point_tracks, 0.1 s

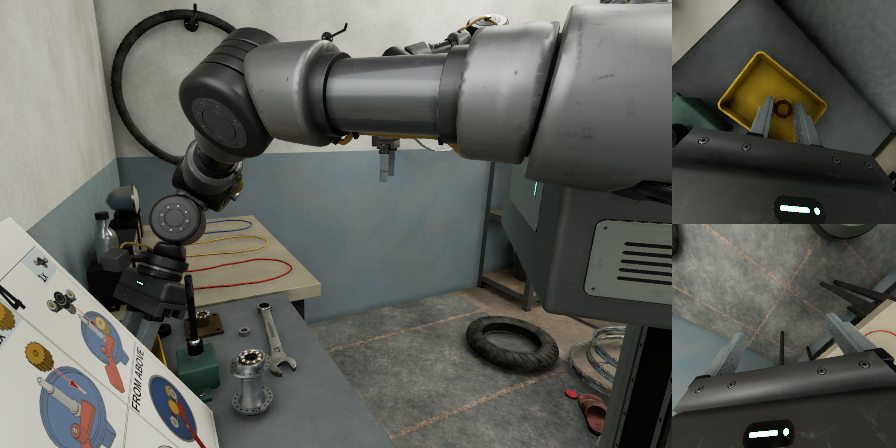R 144 -139 1044, -1 97 26, -29 25 -92, 110. L -298 192 533, -28 94 -18, -84 -15 53, 28. Camera 1146, 1 -97 -26
0: (388.3, 129.3, 1.013)
1: (390.1, 170.7, 1.104)
2: (382.5, 176.6, 0.984)
10: (157.6, 276.0, 0.555)
11: (118.0, 351.7, 0.546)
12: (136.4, 363.2, 0.520)

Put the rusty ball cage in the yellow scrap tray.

0: (388.4, 129.4, 1.013)
1: (390.2, 170.8, 1.104)
2: (382.5, 176.6, 0.984)
10: (157.6, 276.0, 0.555)
11: (116.0, 350.2, 0.549)
12: (138.9, 364.6, 0.517)
